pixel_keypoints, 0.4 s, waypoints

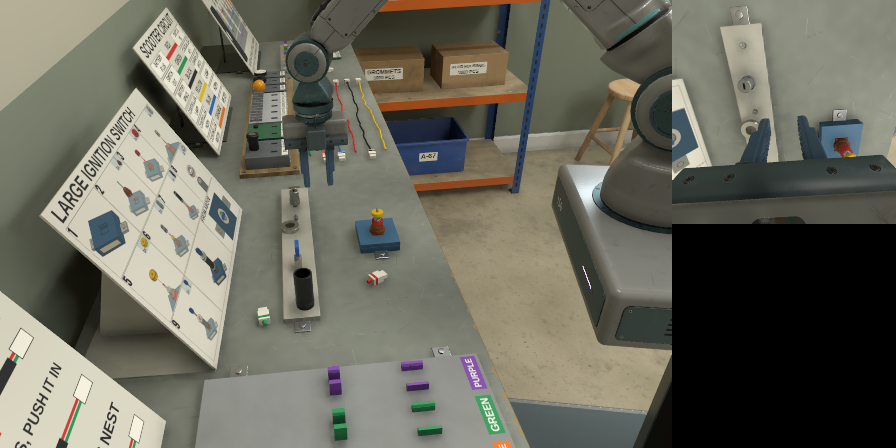R -33 -84 1009, 5 84 54, 99 -9 6, 31. Base. Camera 567, -4 -84 -54

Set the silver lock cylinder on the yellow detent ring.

R450347546443436544469432544
